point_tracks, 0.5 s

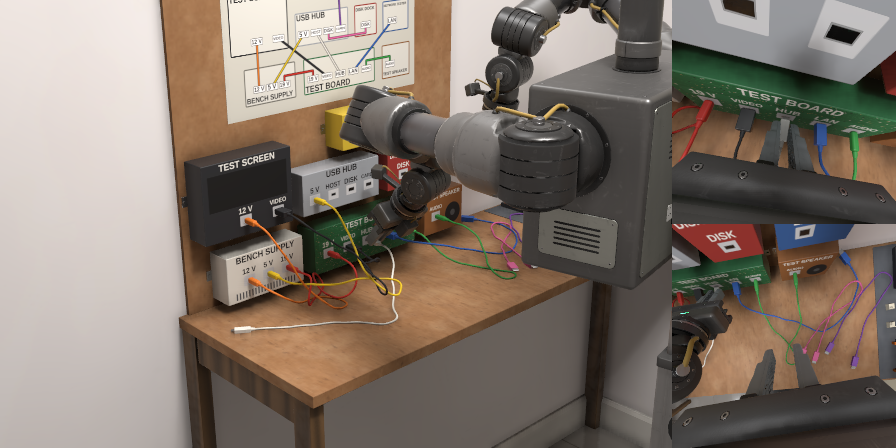R 294 -114 1920, -17 85 50, 70 -26 67, 26. L 82 28 1969, -42 52 74, 76 -24 60, 12. Base. Camera 780, -2 -94 -35
0: (496.8, 111.9, 1.860)
1: (474.9, 168.7, 1.905)
2: (488.5, 163.7, 1.936)
10: (402.8, 205.5, 1.879)
11: (380.6, 234.6, 1.978)
12: (369.3, 238.5, 1.959)
base: (0.000, 0.000, 0.000)

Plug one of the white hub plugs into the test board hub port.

0: (496.2, 112.2, 1.861)
1: (474.4, 169.0, 1.907)
2: (488.0, 163.9, 1.937)
10: (396.2, 203.4, 1.893)
11: (373.1, 232.1, 1.990)
12: (363.6, 235.3, 1.974)
